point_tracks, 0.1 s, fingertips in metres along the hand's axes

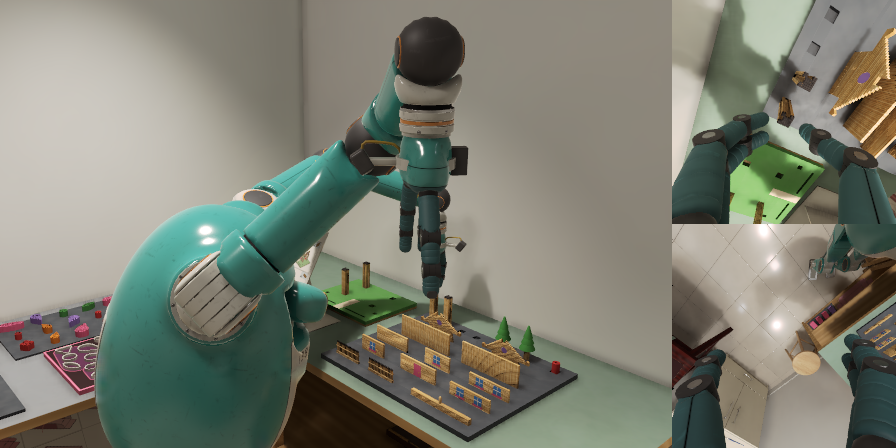R 100 42 792, 0 96 28, -1 -28 96, 126, tips 0 -75 146, 12 74 147, -12 74 147. L 260 161 1842, 0 96 28, -43 25 -86, 33, tips 0 25 146, 12 -24 147, -12 -24 146. Base. Camera 789, 0 -96 -28
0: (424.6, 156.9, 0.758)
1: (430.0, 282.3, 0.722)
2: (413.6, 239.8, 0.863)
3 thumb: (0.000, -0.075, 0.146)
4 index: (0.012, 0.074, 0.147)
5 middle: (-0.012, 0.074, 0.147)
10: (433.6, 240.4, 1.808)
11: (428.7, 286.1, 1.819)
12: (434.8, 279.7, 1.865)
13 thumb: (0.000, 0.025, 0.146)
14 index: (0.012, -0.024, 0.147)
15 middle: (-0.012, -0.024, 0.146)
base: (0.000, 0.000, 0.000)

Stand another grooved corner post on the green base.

0: (424.7, 156.9, 0.758)
1: (430.1, 282.2, 0.722)
2: (413.7, 239.7, 0.863)
10: (433.4, 247.4, 1.812)
11: (429.1, 292.3, 1.827)
12: (434.0, 286.9, 1.864)
13 thumb: (0.000, 0.021, 0.146)
14 index: (0.012, -0.019, 0.147)
15 middle: (-0.012, -0.020, 0.146)
